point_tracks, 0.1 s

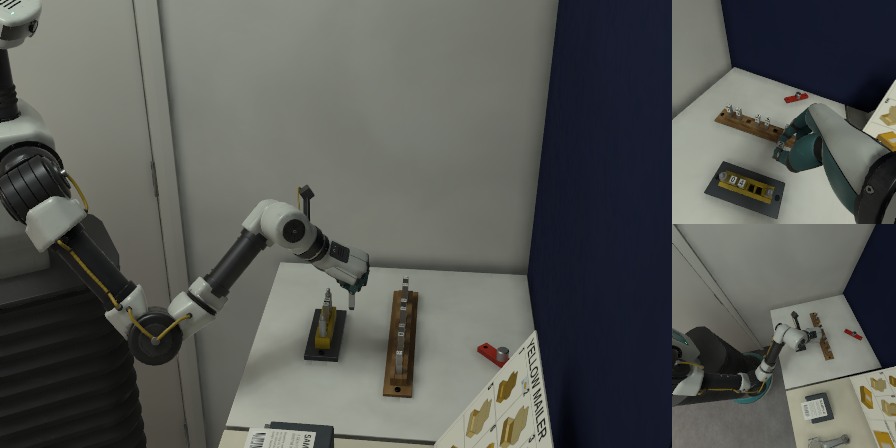R 31 116 1690, 8 61 79, 99 6 -15, 1, tips 15 35 124, 16 58 125, 7 44 66, -10 40 58, -21 40 53. Base. Camera 1081, -1 -88 -48
0: (346.3, 246.0, 1.596)
1: (345.5, 281.6, 1.692)
2: (355.8, 282.3, 1.689)
3: (0.015, 0.035, 0.124)
4: (0.016, 0.058, 0.125)
5: (0.007, 0.044, 0.066)
6: (-0.010, 0.040, 0.058)
7: (-0.021, 0.040, 0.053)
base: (0.000, 0.000, 0.000)

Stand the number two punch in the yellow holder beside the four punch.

0: (329.0, 245.4, 1.625)
1: (328.8, 280.3, 1.721)
2: (338.8, 281.0, 1.718)
3: (0.016, 0.043, 0.122)
4: (0.017, 0.052, 0.123)
5: (0.007, 0.044, 0.064)
6: (-0.010, 0.041, 0.057)
7: (-0.021, 0.041, 0.051)
